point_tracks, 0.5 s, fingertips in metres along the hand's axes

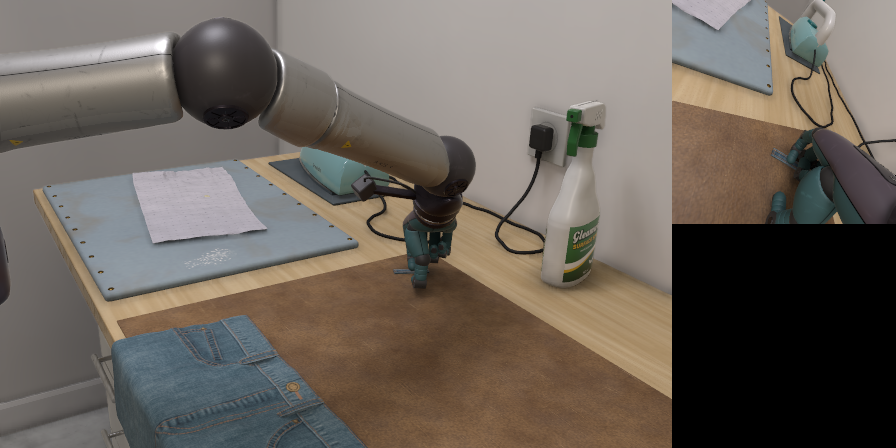R 118 84 1105, -2 94 33, -1 -33 94, 24, tips 17 20 107, 16 74 108, 6 44 74, -10 40 66, -21 39 59. Camera 487, 1 -93 -37
0: (418.2, 203.0, 1.066)
1: (415.5, 285.1, 1.085)
2: (412.3, 273.4, 1.126)
3 thumb: (0.017, 0.020, 0.107)
4 index: (0.016, 0.074, 0.108)
5 middle: (0.006, 0.044, 0.074)
6 ring: (-0.010, 0.040, 0.066)
7 little: (-0.021, 0.039, 0.059)

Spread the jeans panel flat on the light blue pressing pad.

0: (421.5, 204.6, 1.068)
1: (418.8, 286.6, 1.086)
2: (415.6, 274.6, 1.129)
3 thumb: (0.017, 0.019, 0.106)
4 index: (0.016, 0.076, 0.109)
6 ring: (-0.010, 0.041, 0.065)
